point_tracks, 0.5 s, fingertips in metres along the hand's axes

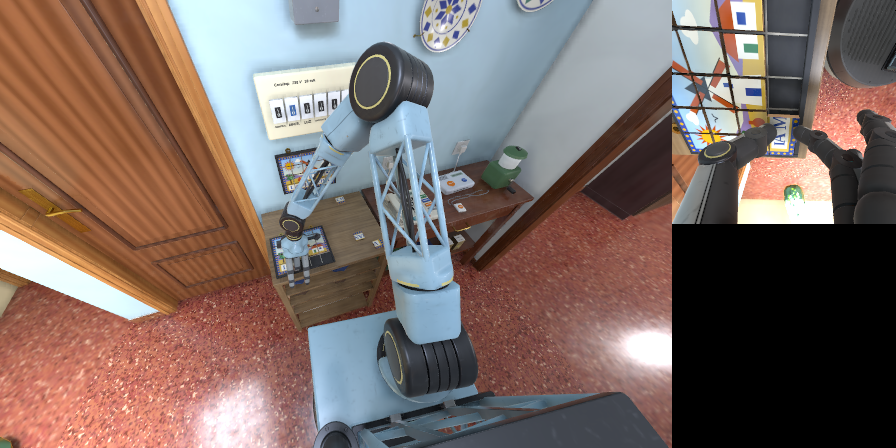R -175 156 945, -13 65 75, 31 74 -59, 21, tips 0 -22 176, 30 102 173, 0 23 179, -30 102 173. Camera 893, 0 -62 -78
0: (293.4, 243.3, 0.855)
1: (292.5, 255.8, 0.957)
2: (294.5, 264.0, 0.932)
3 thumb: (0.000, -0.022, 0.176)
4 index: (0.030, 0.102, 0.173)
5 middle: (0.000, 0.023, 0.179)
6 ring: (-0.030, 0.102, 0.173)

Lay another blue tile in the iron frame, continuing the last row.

0: (293.2, 244.6, 0.861)
1: (292.7, 258.4, 0.958)
2: (294.0, 263.6, 0.943)
3 thumb: (0.000, -0.017, 0.174)
4 index: (0.030, 0.106, 0.170)
5 middle: (0.000, 0.015, 0.176)
6 ring: (-0.030, 0.106, 0.170)
